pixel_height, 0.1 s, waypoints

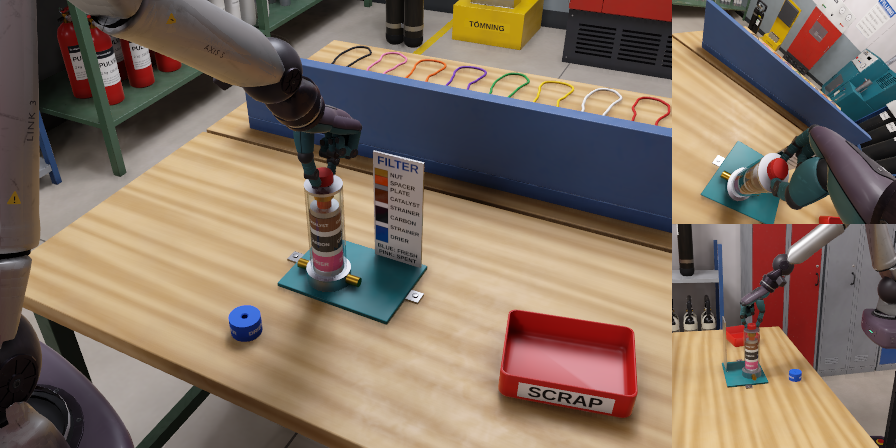R -44 553 893, 0 100 -1, 55 1 84, 13, tips 15 28 124, 16 67 125, 6 44 63, -10 42 57, -22 41 51. Base. Camera 762, -3 59 81, 100 5 0

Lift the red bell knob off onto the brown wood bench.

R322172209501468501488t500516495i503482495m500501500r500501499l500500500 B499500500
